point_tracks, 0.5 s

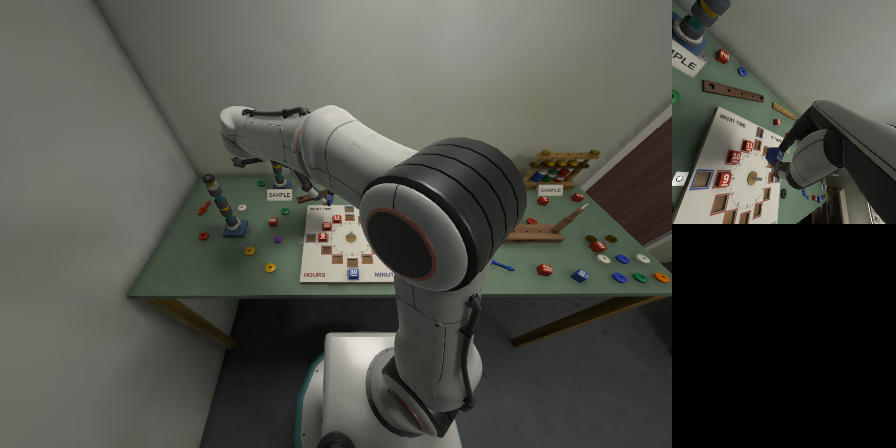R -28 -88 677, 44 73 53, 43 -69 59, 9, tips 21 46 176, 22 88 178, 9 64 89, -15 60 80, -31 59 73. Base. Head 0 50. Camera 1409, 0 -64 -77
0: (305.3, 158.9, 0.614)
1: (323.4, 196.7, 0.668)
2: (327.7, 190.9, 0.685)
3: (0.021, 0.046, 0.176)
4: (0.022, 0.088, 0.178)
5: (0.009, 0.064, 0.089)
6: (-0.015, 0.060, 0.080)
7: (-0.031, 0.059, 0.073)
base: (0.000, 0.000, 0.000)
head: (-0.001, 0.873)

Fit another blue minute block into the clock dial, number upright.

0: (340.5, 168.5, 0.640)
1: (350.7, 206.9, 0.686)
2: (355.3, 203.9, 0.694)
3: (0.022, 0.061, 0.172)
4: (0.024, 0.075, 0.174)
6: (-0.015, 0.061, 0.080)
7: (-0.030, 0.059, 0.073)
head: (0.002, 0.874)
